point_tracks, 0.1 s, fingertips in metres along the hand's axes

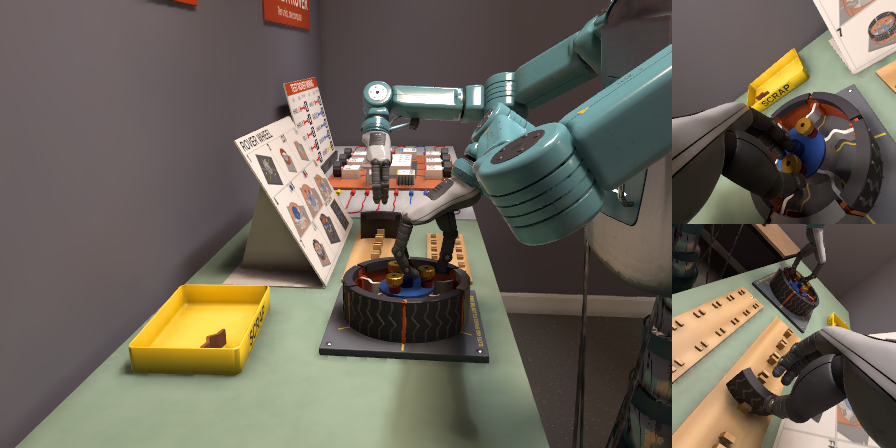R 98 -62 1276, 2 96 27, -14 27 -95, 24, tips 15 27 125, 24 66 125, 7 66 125. L 135 64 878, 2 96 28, 98 -7 19, 28, tips 15 -25 125, 24 -68 125, 7 -69 126. Base. Camera 387, -2 -96 -27
0: (380.2, 139.3, 1.244)
1: (380.9, 192.4, 1.297)
2: (379.6, 196.9, 1.255)
3 thumb: (0.015, 0.027, 0.125)
4 index: (0.024, 0.066, 0.125)
5 middle: (0.007, 0.066, 0.125)
10: (427.3, 187.3, 0.845)
11: (440.6, 264.4, 0.883)
12: (410.1, 267.2, 0.874)
13 thumb: (0.015, -0.025, 0.125)
14 index: (0.024, -0.068, 0.125)
15 middle: (0.007, -0.069, 0.126)
base: (0.000, 0.000, 0.000)

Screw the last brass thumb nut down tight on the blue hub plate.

0: (380.2, 139.3, 1.243)
1: (381.0, 192.4, 1.297)
2: (379.6, 196.9, 1.255)
3 thumb: (0.015, 0.028, 0.125)
4 index: (0.023, 0.067, 0.125)
10: (426.8, 187.6, 0.846)
11: (437.5, 265.1, 0.882)
12: (413.4, 267.3, 0.875)
13 thumb: (0.015, -0.031, 0.125)
14 index: (0.024, -0.064, 0.126)
15 middle: (0.007, -0.063, 0.126)
